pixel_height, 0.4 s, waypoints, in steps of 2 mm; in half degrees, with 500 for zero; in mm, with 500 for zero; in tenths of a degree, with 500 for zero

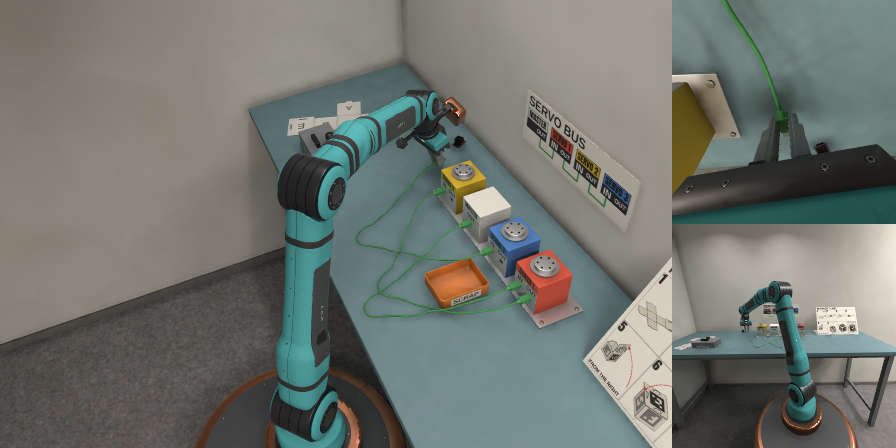R 168 1154 1441, 22 97 14, -53 0 85, 14. Base. Camera 2000, -8 69 72, 99 12 0

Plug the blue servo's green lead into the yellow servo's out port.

R419164447499509501486
